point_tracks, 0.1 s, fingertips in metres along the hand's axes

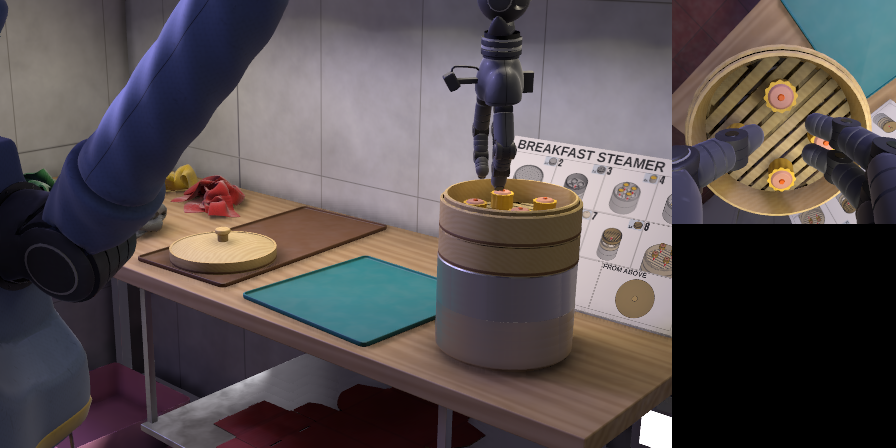R 246 -83 1491, 1 94 35, -2 -35 94, 36, tips 0 -30 177, 15 28 178, -15 28 178. Base. Camera 1455, 0 -96 -28
0: (498.2, 92.4, 1.449)
1: (497.8, 174.4, 1.465)
2: (491.3, 163.6, 1.517)
3 thumb: (0.000, -0.030, 0.177)
4 index: (0.015, 0.028, 0.178)
5 middle: (-0.015, 0.028, 0.178)
base: (0.000, 0.000, 0.000)

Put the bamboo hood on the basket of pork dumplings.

0: (510.9, 83.0, 1.441)
1: (511.0, 165.2, 1.462)
2: (504.1, 153.4, 1.513)
4 index: (0.015, 0.029, 0.178)
